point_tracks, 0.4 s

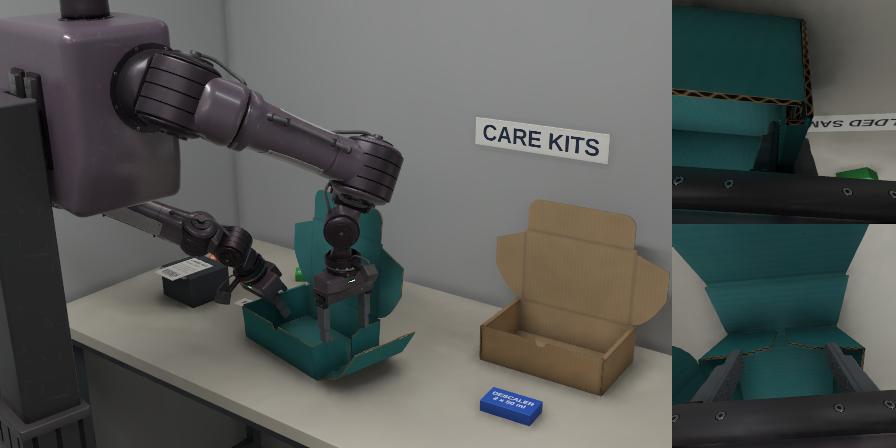R 17 201 1677, 3 94 33, -78 23 -58, 84. L -117 188 1883, 44 68 58, -62 -24 75, 10. Base. Camera 832, -3 -94 -33
0: (342.1, 269.8, 1.637)
1: (364.2, 319.2, 1.708)
2: (322.5, 335.4, 1.647)
10: (253.7, 273.7, 1.813)
11: (277.3, 307.4, 1.894)
12: (285.2, 311.7, 1.872)
base: (0.000, 0.000, 0.000)

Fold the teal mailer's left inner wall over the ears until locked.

0: (343.1, 271.1, 1.640)
1: (365.1, 320.5, 1.710)
2: (323.4, 336.6, 1.649)
10: (254.3, 283.7, 1.820)
11: (274.9, 315.7, 1.907)
12: (285.5, 322.1, 1.878)
base: (0.000, 0.000, -0.001)
